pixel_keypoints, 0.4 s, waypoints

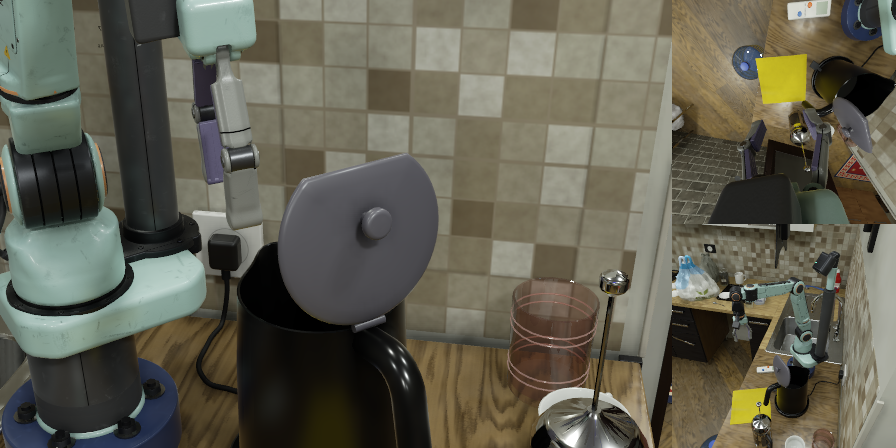R -57 -24 473, 5 88 48, -33 -43 84, 49. Camera 604, -1 -89 -46

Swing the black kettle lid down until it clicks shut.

R354144534457466574384420537
